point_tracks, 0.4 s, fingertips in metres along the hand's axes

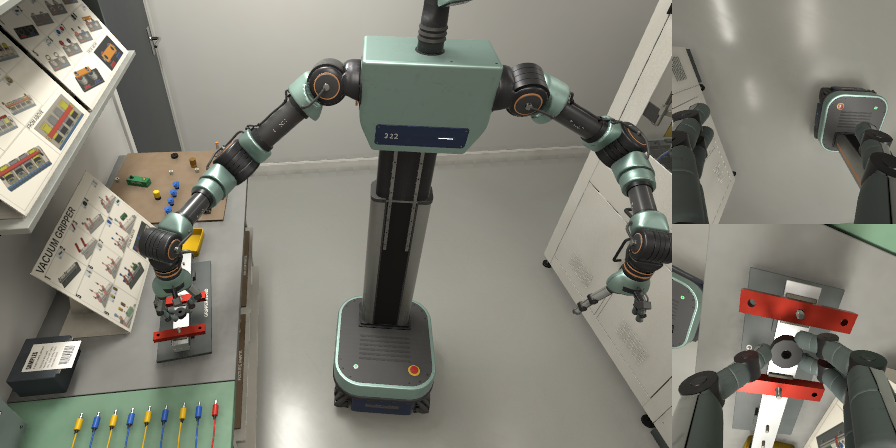R -398 224 1139, -4 75 66, -88 28 -37, 20, tips 0 -18 145, 12 17 146, -12 19 146. L 692 223 1127, -1 75 67, -100 -6 5, 126, tips 0 75 145, 12 -74 147, -12 -74 147. Base. Camera 1046, 1 -75 -66
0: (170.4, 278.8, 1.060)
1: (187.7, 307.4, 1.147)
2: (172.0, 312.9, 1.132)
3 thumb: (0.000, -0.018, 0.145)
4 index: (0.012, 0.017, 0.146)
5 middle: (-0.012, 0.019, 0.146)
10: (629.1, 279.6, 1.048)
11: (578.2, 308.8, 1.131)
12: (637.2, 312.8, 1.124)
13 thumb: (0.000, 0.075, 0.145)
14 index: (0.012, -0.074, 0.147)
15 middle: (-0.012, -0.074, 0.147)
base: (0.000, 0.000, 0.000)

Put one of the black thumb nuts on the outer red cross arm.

0: (169.5, 278.5, 1.062)
1: (183.9, 308.3, 1.145)
2: (174.4, 311.6, 1.136)
3 thumb: (0.000, -0.004, 0.139)
4 index: (0.012, 0.007, 0.142)
5 middle: (-0.012, 0.005, 0.141)
10: (627.9, 278.5, 1.047)
11: (577.2, 307.9, 1.131)
12: (636.3, 311.7, 1.124)
base: (0.000, 0.000, 0.001)
